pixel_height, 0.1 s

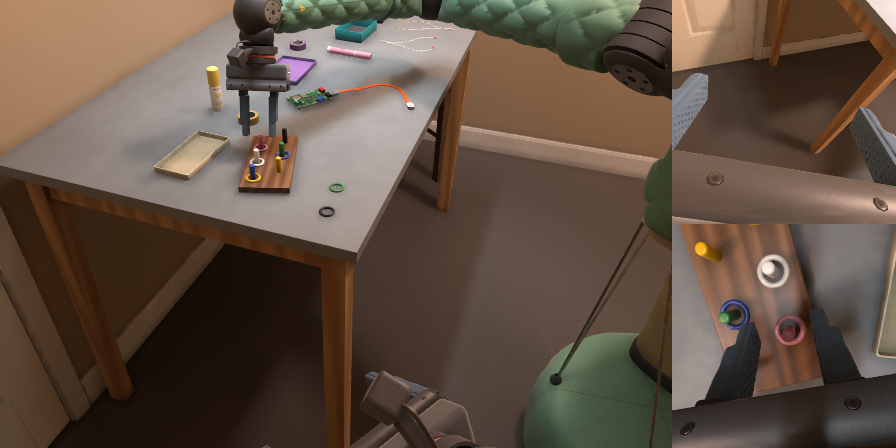R -147 533 970, -3 93 -36, -100 0 9, 39. L -8 450 292, -58 47 67, 76 3 65, 110. Camera 591, 0 62 79, 100 0 0

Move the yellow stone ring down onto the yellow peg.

R256126077500496500500 L328421140500500500500
